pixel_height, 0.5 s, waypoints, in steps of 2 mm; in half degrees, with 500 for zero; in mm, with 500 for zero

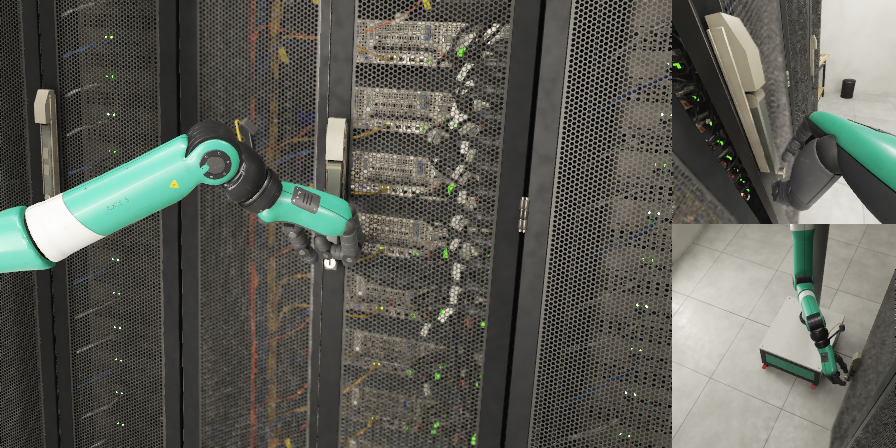R 3 339 1184, 14 79 60, 97 0 -23, 21, tips 21 29 153, 22 86 154, 9 54 93. Camera 1301, 1 24 97, 100 -4 0

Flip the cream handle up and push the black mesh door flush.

R330257477484500504492t500505500i500494500m500500500
